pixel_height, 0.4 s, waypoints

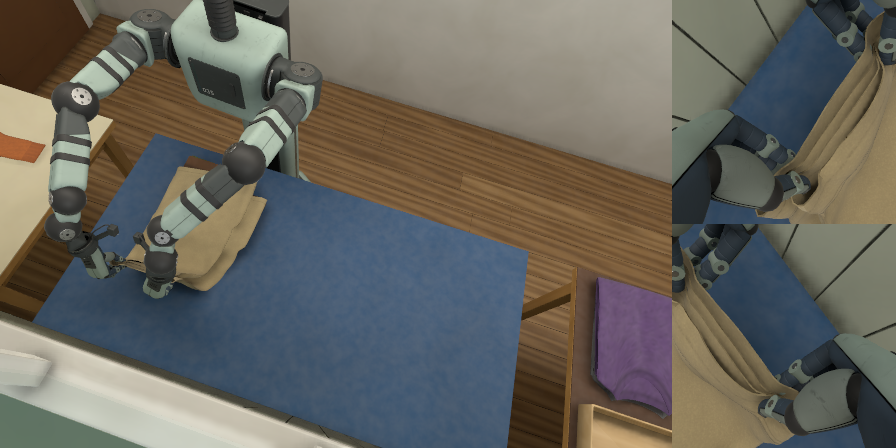R -498 1042 345, 25 89 39, -4 41 -91, 0, tips 12 31 104, 18 43 106, 3 43 106, -11 39 102. L -381 1043 309, 2 89 46, 50 -41 76, 0, tips 13 -31 105, 18 -43 106, 4 -42 106, -11 -39 102. Base. Camera 1175, 7 91 42, 100 -7 0

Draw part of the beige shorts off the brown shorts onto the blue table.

R122278087482500505500t506540475i496474485m501487492r500500500 L163292086482500506500t507460475i497525486m500514492r500500500 B500500500
